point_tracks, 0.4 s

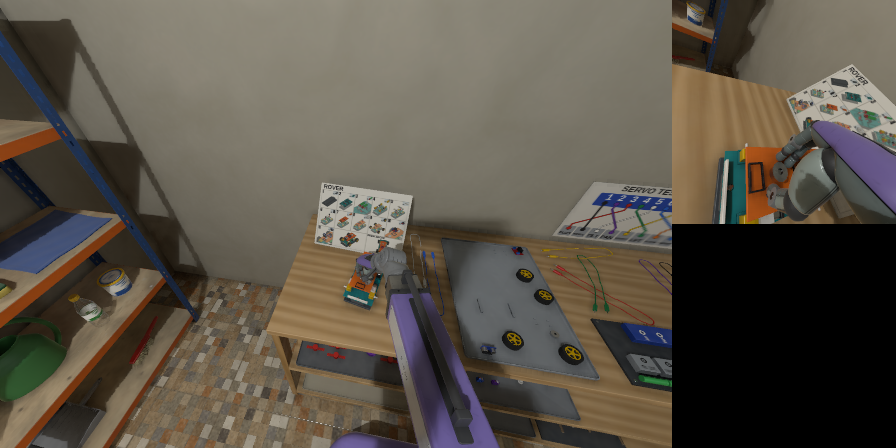R 104 201 939, 2 76 65, -48 -56 67, 32, tips 15 24 122, 24 71 123, 6 71 123, -8 31 78, -18 32 70. Base. Camera 1680, 0 -76 -65
0: (364.5, 254.6, 0.861)
1: (366.4, 281.0, 0.921)
2: (358.9, 271.4, 0.956)
3: (0.015, 0.024, 0.122)
4: (0.024, 0.071, 0.123)
5: (0.006, 0.071, 0.123)
6: (-0.008, 0.031, 0.078)
7: (-0.018, 0.032, 0.070)
base: (0.000, 0.000, 0.000)

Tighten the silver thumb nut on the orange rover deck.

0: (365.2, 254.2, 0.862)
1: (369.4, 276.5, 0.937)
2: (355.8, 274.9, 0.942)
6: (-0.008, 0.031, 0.077)
7: (-0.018, 0.033, 0.070)
